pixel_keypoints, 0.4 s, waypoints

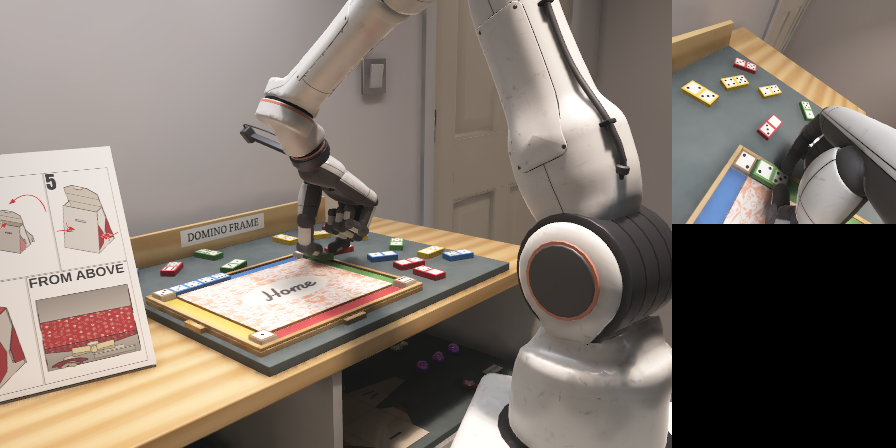R -17 57 1159, -10 97 22, 71 -9 70, 9, tips 24 45 155, 25 86 157, 9 64 89, -14 60 80, -31 59 73. Base. Camera 372, -2 -97 -24

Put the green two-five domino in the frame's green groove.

R496452504486552506494550501t501506498i501494497m500500500r500500500l501500500 B500500500
